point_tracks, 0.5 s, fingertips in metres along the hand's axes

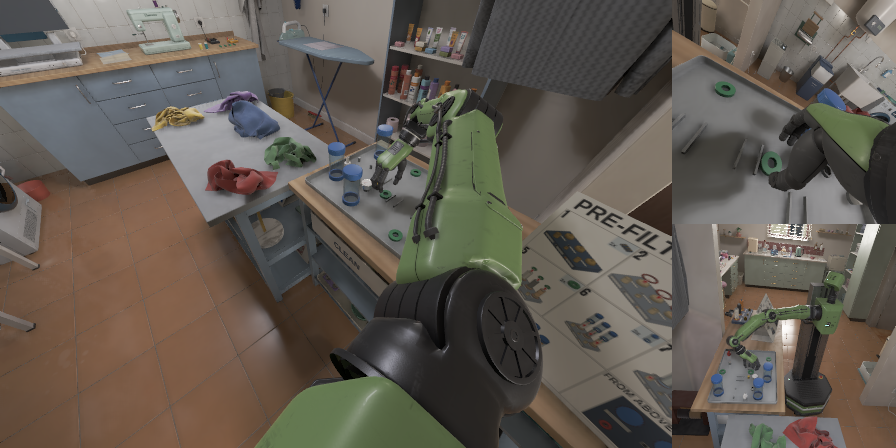R 169 -128 732, 0 66 75, -87 37 -33, 51, tips 14 14 124, 23 80 125, 6 80 125, -10 40 66. Base. Head -49 48. Camera 514, 0 -66 -75
0: (394.1, 150.4, 0.643)
1: (395.3, 180.4, 0.744)
2: (378.0, 187.1, 0.721)
3 thumb: (0.014, 0.014, 0.124)
4 index: (0.023, 0.080, 0.125)
5 middle: (0.006, 0.080, 0.125)
6 ring: (-0.010, 0.040, 0.066)
base: (0.000, 0.000, 0.000)
head: (-0.850, 0.845)

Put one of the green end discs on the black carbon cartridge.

0: (392.6, 156.3, 0.659)
1: (394.8, 185.6, 0.757)
2: (376.2, 190.8, 0.739)
3 thumb: (0.015, 0.013, 0.124)
4 index: (0.023, 0.079, 0.125)
head: (-0.849, 0.845)
